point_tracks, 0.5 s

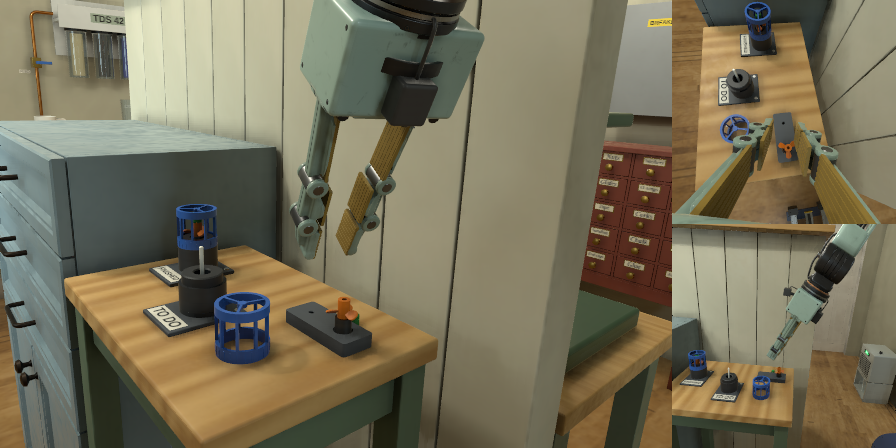R -6 8 549, -24 74 63, 90 -7 42, 36. Camera 276, 4 -97 -25
0: (359.8, 136.0, 0.473)
1: (305.4, 232.2, 0.537)
2: (352.6, 228.4, 0.560)

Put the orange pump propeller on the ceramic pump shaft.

0: (376.0, 173.4, 0.478)
1: (321.3, 266.1, 0.540)
2: (367.3, 260.4, 0.564)
